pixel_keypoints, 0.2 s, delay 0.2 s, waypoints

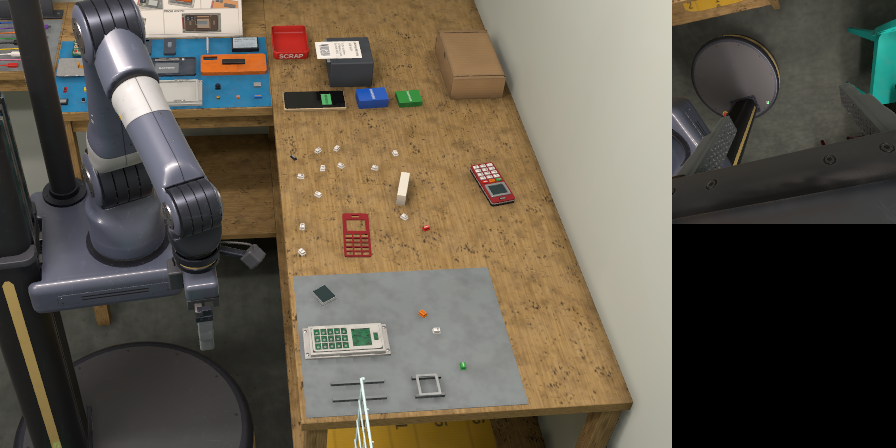R -208 138 1443, -4 72 70, 22 69 -69, 110. Base. Camera 1410, 4 -72 -70

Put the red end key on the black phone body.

R362551500 B551512436
